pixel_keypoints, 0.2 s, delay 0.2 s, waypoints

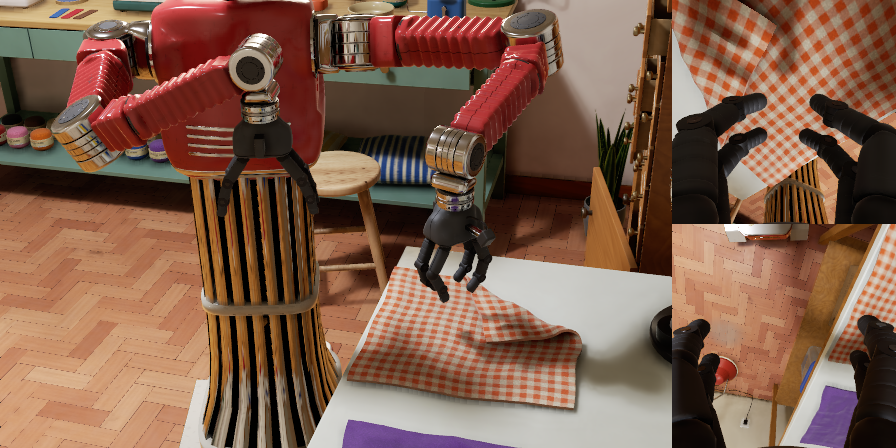R -110 -35 1507, 4 88 48, 100 -3 -4, 126, tips 18 -74 147, 18 74 147, -18 74 147, -18 -74 147. L 191 98 1521, 4 88 48, -86 27 -42, 37, tips 19 30 146, 18 -23 146, -18 -24 146, -18 23 146. Camera 1699, -4 -88 -47

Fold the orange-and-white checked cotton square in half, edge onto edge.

R426365500388468500477465500 L643507492627607497657600486t500496500i500497501m500497501r500503501
